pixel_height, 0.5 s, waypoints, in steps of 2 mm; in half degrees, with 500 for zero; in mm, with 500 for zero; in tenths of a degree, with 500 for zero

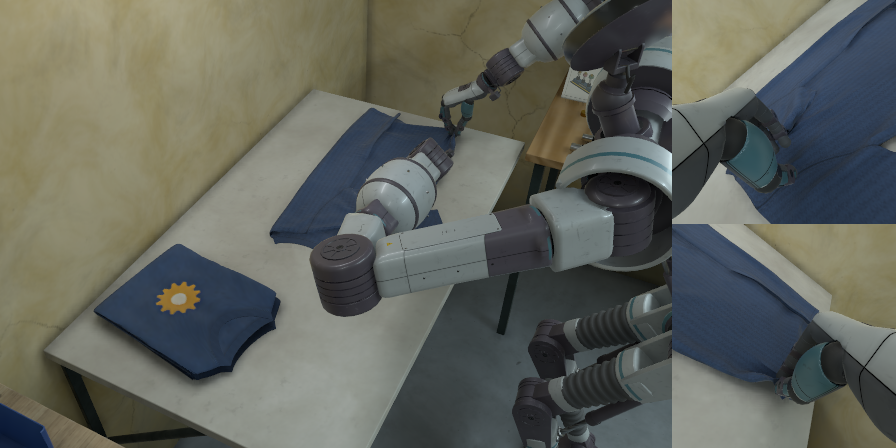R 349 1151 1747, -1 100 0, -92 -1 38, 0, tips 21 48 154, 25 66 155, 6 64 154. L 120 1124 1324, 0 100 0, 81 0 -58, 28, tips 21 -34 153, 30 -83 155, 6 -83 155. Base. Camera 1989, -1 66 75, 100 1 0

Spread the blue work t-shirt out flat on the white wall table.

R443125419500500500501t504533486i504479491m501492496 L386212433500500500501t500500500i500501500m500500500 B469500500
